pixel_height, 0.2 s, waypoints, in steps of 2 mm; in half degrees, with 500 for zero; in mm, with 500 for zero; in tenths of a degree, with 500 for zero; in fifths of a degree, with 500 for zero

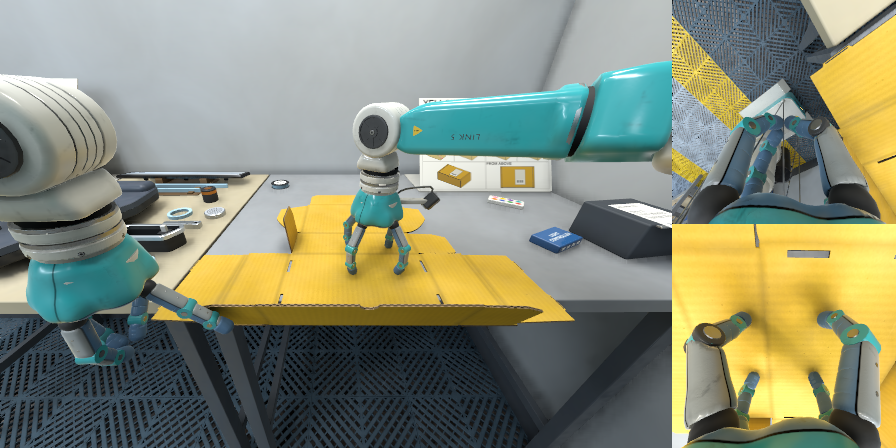R 66 254 349, 0 100 0, -70 0 -71, 92, tips 0 -53 123, 53 0 123, 0 53 123, -53 0 123. L -225 234 163, -9 100 -1, -13 0 99, 7, tips 0 10 123, 10 0 123, 0 -10 124, -100 0 105. Base. Head 0 29. Camera 1089, 0 48 88, 100 0 0

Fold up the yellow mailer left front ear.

R371259411500500501499t500500500i491500501m500500500r500500500 L145307436499499510501i500500501m500500500r500500500 B500500500 E499500
